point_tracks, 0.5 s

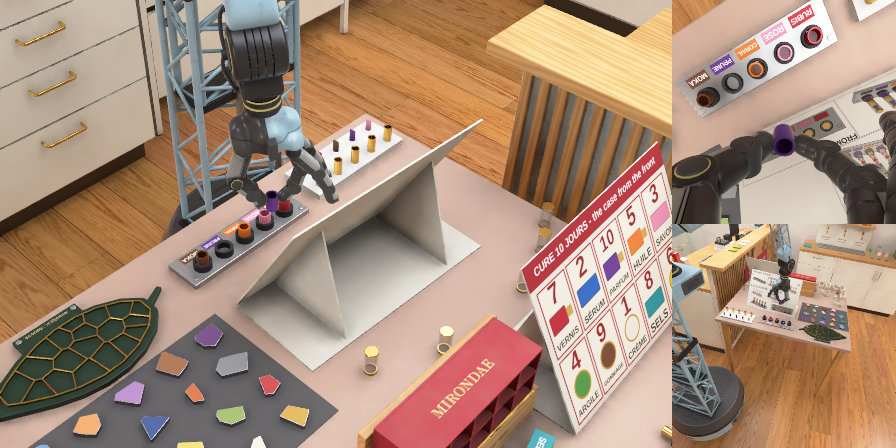R -107 -51 1484, 3 73 69, 96 -20 18, 16, tips 0 -21 176, 30 99 175, 0 19 178, -30 95 176. Base. Camera 1982, 2 -74 -68
0: (264.8, 134.9, 1.401)
1: (260.0, 194.4, 1.481)
2: (281.3, 190.1, 1.487)
3: (0.000, -0.021, 0.176)
4: (0.030, 0.099, 0.175)
5: (0.000, 0.019, 0.178)
6: (-0.030, 0.095, 0.176)
base: (0.000, 0.000, 0.000)

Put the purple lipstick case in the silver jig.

0: (215.3, 172.1, 1.468)
1: (217.1, 226.2, 1.549)
2: (229.8, 225.2, 1.550)
3: (0.000, -0.014, 0.173)
5: (0.000, 0.008, 0.174)
